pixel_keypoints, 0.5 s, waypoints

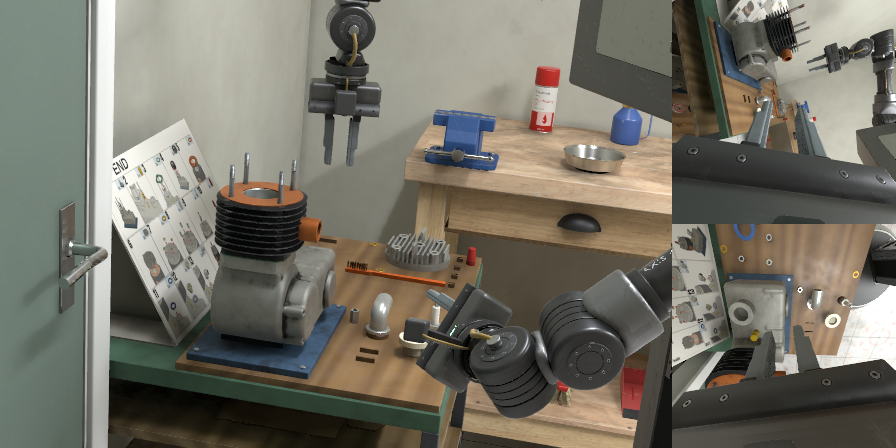R 5 -107 1787, -8 95 30, 100 6 7, 24. L 112 108 1362, -35 -23 91, 54 -84 0, 30. Base. Camera 1542, 8 -95 -31

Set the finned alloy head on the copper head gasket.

R553345596534443596560447593 L636678500 B500500500
